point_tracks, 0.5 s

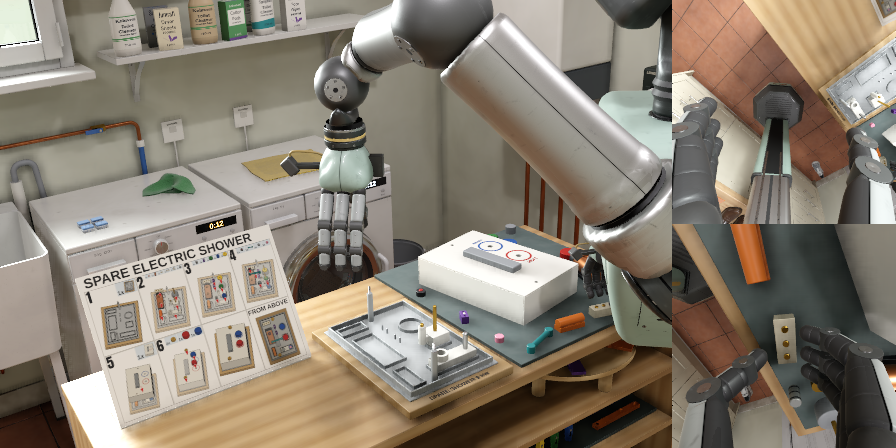R 604 159 1722, 6 91 41, -26 -39 88, 33, tips 0 -27 144, 23 25 146, 0 25 146, -23 25 147. L 23 22 1157, 7 92 38, 23 -39 89, 126, tips 0 76 145, 23 -74 147, 0 -74 147, -23 -74 147. Base. Camera 903, -6 -92 -38
0: (610.5, 245.9, 1.673)
1: (612.5, 299.8, 1.699)
2: (598.8, 288.6, 1.746)
3: (0.000, -0.027, 0.144)
4: (0.023, 0.025, 0.146)
5: (0.000, 0.025, 0.146)
6: (-0.023, 0.025, 0.147)
10: (345.8, 161.1, 1.111)
11: (360.4, 218.8, 1.222)
12: (339.6, 258.2, 1.092)
13: (0.000, 0.076, 0.145)
14: (0.023, -0.074, 0.147)
15: (0.000, -0.074, 0.147)
16: (-0.023, -0.074, 0.147)
base: (0.000, 0.000, 0.000)

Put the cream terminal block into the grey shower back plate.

0: (607.6, 253.6, 1.682)
1: (609.8, 307.0, 1.709)
2: (596.2, 295.5, 1.756)
6: (-0.023, 0.024, 0.147)
10: (345.6, 161.2, 1.111)
11: (360.3, 218.8, 1.222)
12: (339.4, 258.3, 1.092)
